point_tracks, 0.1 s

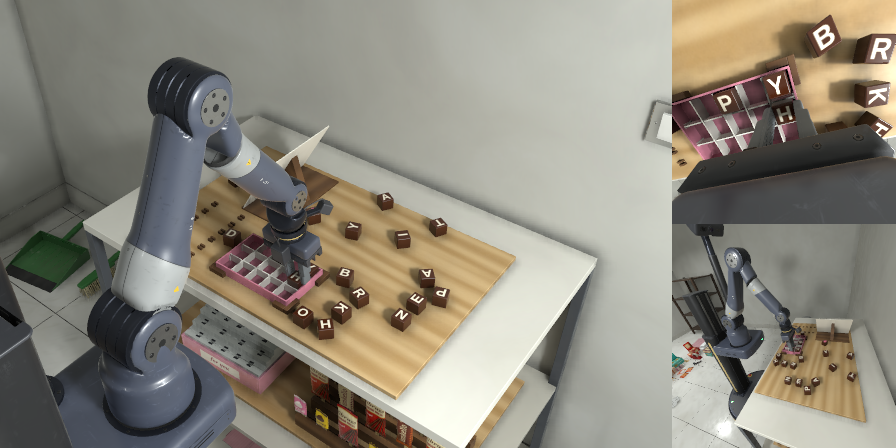R -78 100 1508, 8 70 71, 80 39 -47, 29. Base. Camera 1085, 0 -77 -63
0: (289.4, 231.8, 1.422)
1: (287.2, 267.4, 1.519)
2: (306.0, 277.6, 1.496)
base: (0.000, 0.000, 0.000)

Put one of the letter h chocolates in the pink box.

0: (289.3, 232.9, 1.424)
1: (284.3, 266.9, 1.524)
2: (308.8, 280.2, 1.494)
